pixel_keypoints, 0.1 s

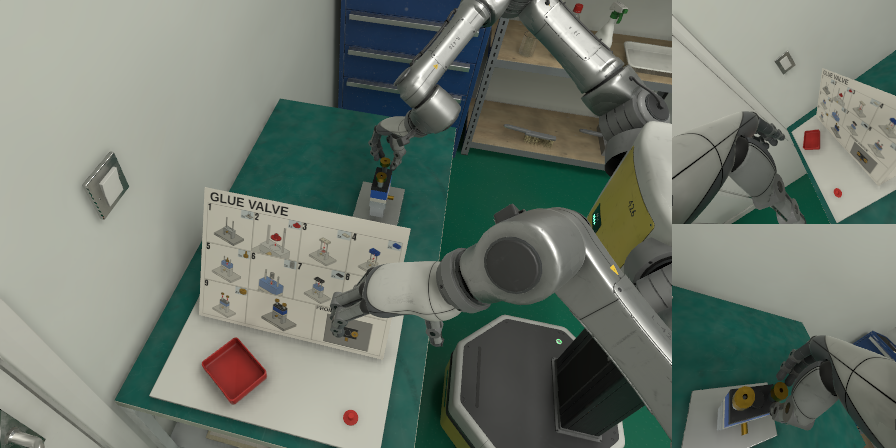R 126 -160 1186, -3 66 75, -62 -61 50, 33, tips 15 27 134, 25 76 135, 7 76 135, -11 44 68. L 71 128 613, -2 64 77, 97 19 -14, 104, tips 9 10 133, 25 -112 135, 7 -113 135, -11 -113 131. Base. Camera 963, 2 -64 -77

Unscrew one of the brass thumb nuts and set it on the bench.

R554346499551412499547394501t500500500i500500500m500500500r500500502 L564567500601661500507630500 B500500500
